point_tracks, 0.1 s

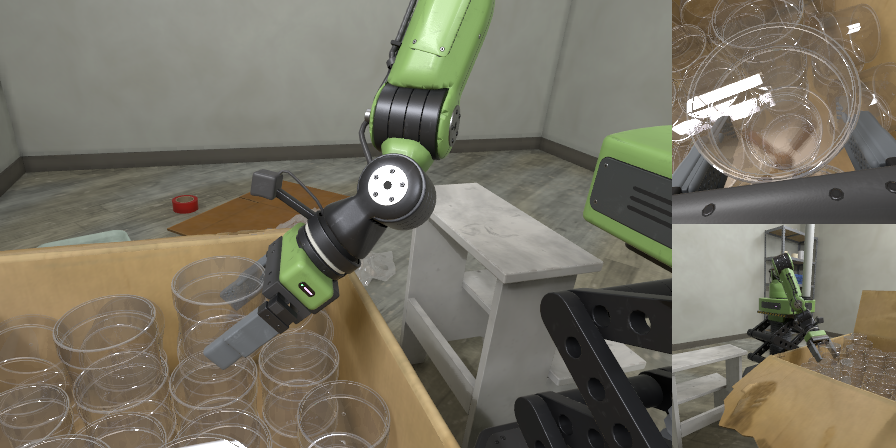R -113 104 489, -77 60 22, -7 -42 91, 88. Camera 859, 3 -91 -42
0: (314.8, 255.2, 0.463)
1: (220.8, 355.3, 0.440)
2: (235.5, 292.5, 0.538)

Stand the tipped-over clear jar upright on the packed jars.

0: (304.6, 279.4, 0.463)
1: (210.9, 376.7, 0.445)
2: (226.0, 315.4, 0.534)
